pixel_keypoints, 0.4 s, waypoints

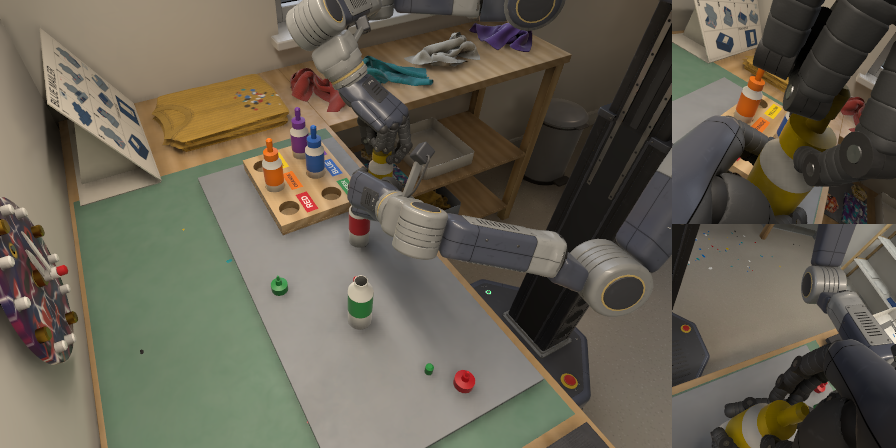R 80 -127 784, 2 70 72, 87 34 -35, 25, tips 15 26 124, 24 66 125, 6 66 125, -10 40 62, -21 40 56. L 87 -83 852, 34 -22 91, 92 28 -28, 17, tips 15 -28 124, 24 -58 125, 7 -62 125, -10 -43 56, -22 -42 51. Base. Camera 731, -1 -70 -71

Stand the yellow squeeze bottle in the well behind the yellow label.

R549295500542381503548396496t504532488i498484495m500485494r500500496l500500497 L553450495546431509535433495t501487497i498505498m499509496r500501500l501500501 B500500500
